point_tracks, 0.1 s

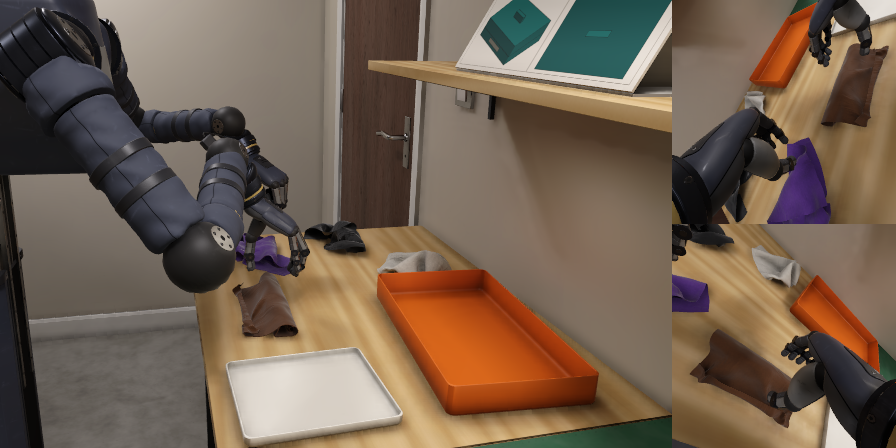R -122 77 1230, -15 96 25, 95 7 30, 62, tips 15 11 124, 21 87 126, 4 89 125, -12 88 122, -27 89 109. L -152 -15 1435, -2 96 29, -90 -14 42, 11, tips 15 -28 124, 16 -65 125, 6 -43 74, -10 -40 66, -22 -39 59. Base. Camera 520, 2 -96 -28
0: (278.1, 202.2, 1.200)
1: (248.1, 262.8, 1.218)
2: (291.2, 265.1, 1.243)
3: (0.015, 0.011, 0.124)
4: (0.021, 0.087, 0.126)
5: (0.004, 0.089, 0.125)
6: (-0.012, 0.088, 0.122)
7: (-0.027, 0.089, 0.109)
10: (265.1, 162.1, 1.401)
11: (259.6, 215.2, 1.442)
12: (271.7, 217.2, 1.429)
13: (0.015, -0.028, 0.124)
14: (0.016, -0.065, 0.125)
15: (0.006, -0.043, 0.074)
16: (-0.010, -0.040, 0.066)
17: (-0.022, -0.039, 0.059)
base: (0.000, 0.000, 0.000)

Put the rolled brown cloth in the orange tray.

0: (280.9, 204.8, 1.219)
1: (247.3, 262.7, 1.236)
2: (291.5, 267.6, 1.260)
3: (0.015, 0.007, 0.124)
4: (0.021, 0.088, 0.126)
5: (0.004, 0.088, 0.125)
6: (-0.013, 0.088, 0.122)
7: (-0.027, 0.091, 0.109)
10: (265.1, 162.1, 1.401)
11: (259.6, 215.2, 1.442)
12: (271.6, 217.2, 1.429)
13: (0.015, -0.029, 0.124)
14: (0.015, -0.066, 0.125)
16: (-0.010, -0.040, 0.065)
17: (-0.021, -0.040, 0.058)
